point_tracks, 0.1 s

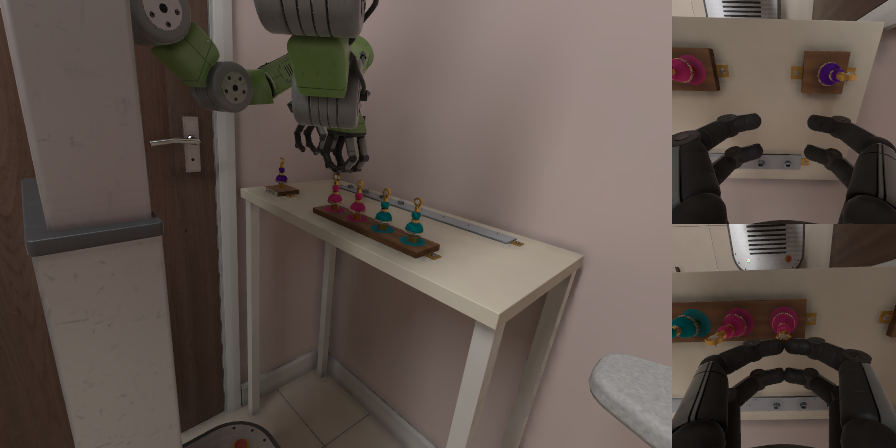R 17 -123 839, -7 94 32, -64 -29 71, 0, tips 18 -7 131, 18 9 131, -18 6 132, -18 -7 132. L -61 -198 979, -7 94 32, -64 -29 71, 45, tips 18 30 131, 18 -31 131, -18 -31 131, -18 31 131. Base. Camera 257, 7 -94 -32
0: (346.0, 120.3, 0.800)
1: (344.6, 172.8, 0.832)
2: (339.2, 171.2, 0.846)
3: (0.018, -0.007, 0.131)
4: (0.018, 0.009, 0.131)
5: (-0.018, 0.006, 0.132)
6: (-0.018, -0.007, 0.132)
10: (315.6, 108.2, 0.940)
11: (306.6, 151.2, 1.002)
12: (320.4, 154.6, 0.956)
13: (0.018, 0.030, 0.131)
14: (0.018, -0.031, 0.131)
15: (-0.018, -0.031, 0.131)
16: (-0.018, 0.031, 0.131)
base: (0.000, 0.000, 0.000)

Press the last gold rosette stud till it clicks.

0: (345.9, 122.9, 0.801)
1: (344.5, 175.2, 0.833)
2: (339.1, 173.6, 0.847)
3: (0.018, -0.003, 0.129)
4: (0.018, 0.003, 0.129)
5: (-0.018, 0.001, 0.129)
6: (-0.018, -0.001, 0.129)
10: (315.6, 108.1, 0.940)
11: (306.6, 151.2, 1.002)
12: (320.5, 154.6, 0.956)
16: (-0.018, 0.030, 0.131)
